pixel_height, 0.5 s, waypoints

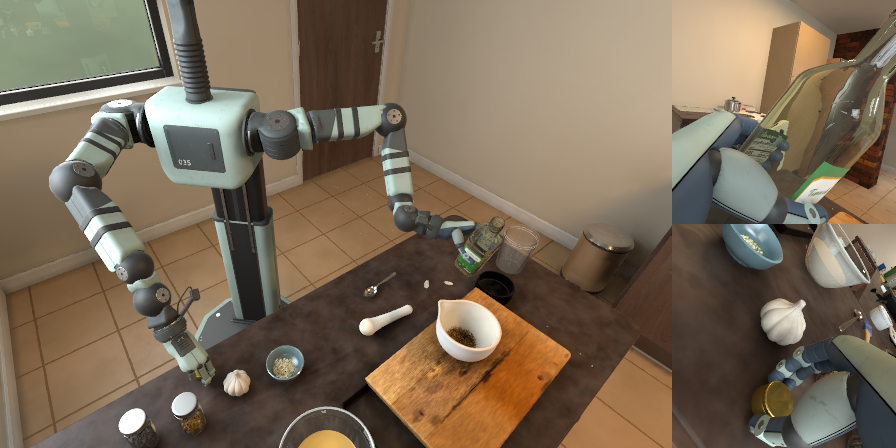R -276 779 441, 1 100 -1, 74 -1 -67, 29, tips 13 16 104, 20 57 105, 5 58 105, -8 36 47. L 367 599 652, 49 33 -81, -85 37 -36, 55, tips 12 -5 105, 16 -74 105, 3 -72 106, -12 -73 103. Camera 794, 2 62 78, 100 -3 0

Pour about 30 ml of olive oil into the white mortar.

R198364036500500500517t500493500i500510500m500509500r500499504 L479255174540500488486t501471498i500525498m501512498r501507499
